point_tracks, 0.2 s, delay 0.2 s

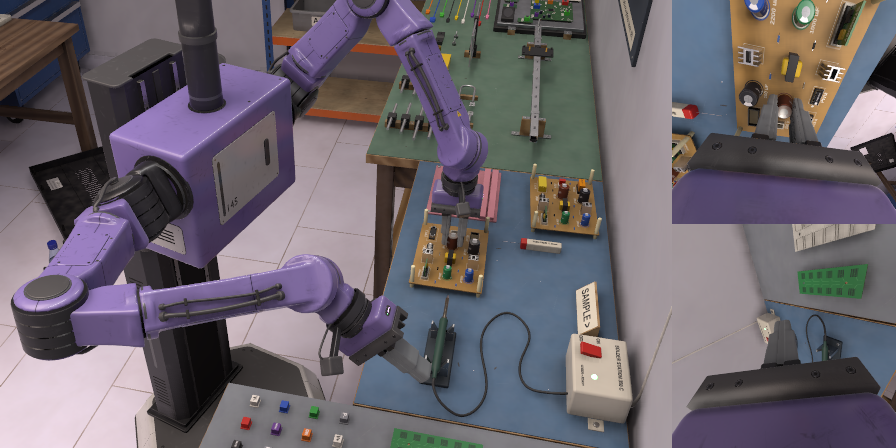R 122 210 1042, 75 61 24, -62 53 58, 0. L 238 27 1470, 1 80 60, -97 -13 19, 20. Base. Camera 1748, -1 -80 -60
0: (357.8, 320.1, 1.013)
1: (424.5, 365.7, 1.036)
2: (415.0, 371.3, 1.047)
10: (457.3, 187.5, 1.398)
11: (442.1, 235.2, 1.473)
12: (462.1, 237.8, 1.466)
base: (0.000, 0.000, 0.000)

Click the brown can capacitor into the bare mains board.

0: (358.9, 319.8, 1.012)
1: (425.5, 365.5, 1.036)
2: (416.0, 371.1, 1.047)
10: (457.9, 188.1, 1.398)
11: (439.7, 234.9, 1.476)
12: (464.5, 238.4, 1.466)
